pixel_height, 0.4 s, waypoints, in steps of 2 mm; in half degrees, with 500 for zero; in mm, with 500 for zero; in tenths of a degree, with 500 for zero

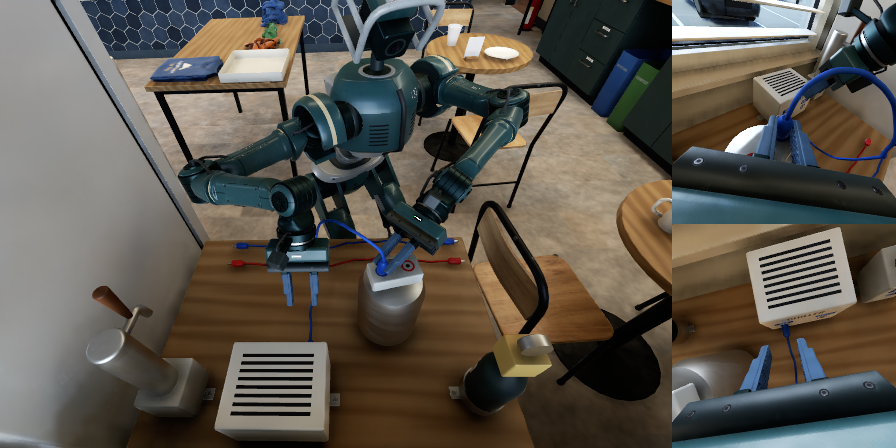R -85 534 288, -1 91 -42, -100 -1 0, 36. L 77 496 338, -68 42 -60, -66 0 75, 18. Base. Camera 1487, -3 74 67, 100 4 0

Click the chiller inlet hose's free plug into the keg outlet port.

R301298476500500500500 L384262497500500500482
